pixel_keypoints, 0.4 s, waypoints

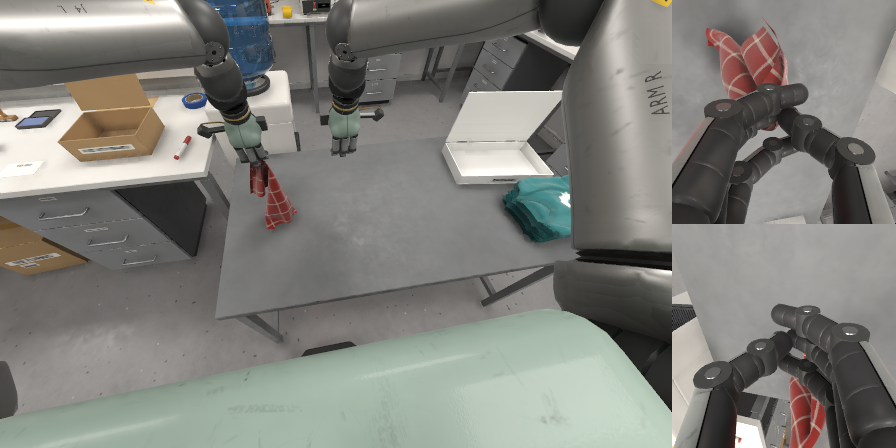R 14 -219 645, -4 34 94, 17 93 -33, 0, tips 0 -2 142, 23 0 145, 0 9 149, -23 0 145. L -218 -185 619, -4 34 94, -17 -93 33, 0, tips 0 4 143, 23 8 141, 0 -11 147, -23 12 140. Base. Head -10 55. Camera 1428, 0 -57 -82

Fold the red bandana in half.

R507336499503381499505390499t500495502i500502501m500495498r500502500 L406350499421394499421403499t500483489i500500500m500518493r500500499 B500499500
